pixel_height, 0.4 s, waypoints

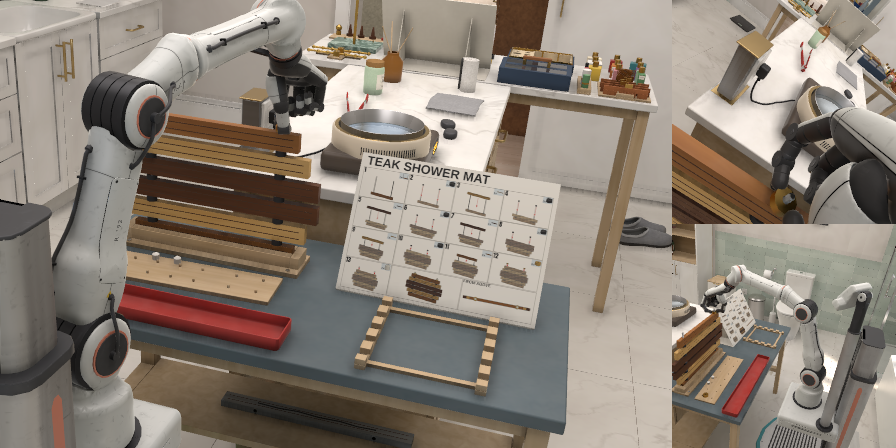R -69 545 1666, 0 100 0, 27 0 96, 2, tips 11 50 154, 38 82 156, 9 64 98, -14 59 88, -31 58 79. Base. Camera 856, 3 41 91, 100 -7 0

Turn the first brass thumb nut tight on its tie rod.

R283132311500500500498t513503497i491496496m500500500r500500500l500500500 B500500500
